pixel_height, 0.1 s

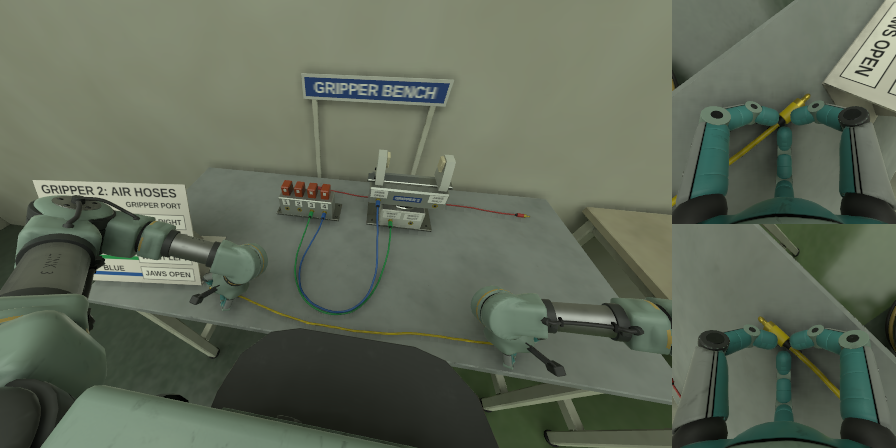R 445 615 168, 57 82 -1, -82 57 1, 17, tips 0 -17 132, 14 8 132, -14 8 132. L -333 614 310, -56 82 13, -80 -57 18, 16, tips 0 17 133, 13 -7 132, -14 -7 132. Base. Camera 622, 0 73 69, 100 0 0

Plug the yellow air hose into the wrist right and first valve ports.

R512343005500500500496t500498500i496498500m504498500 L222290006500500500496t500502500i496502500m504502500 B500500500
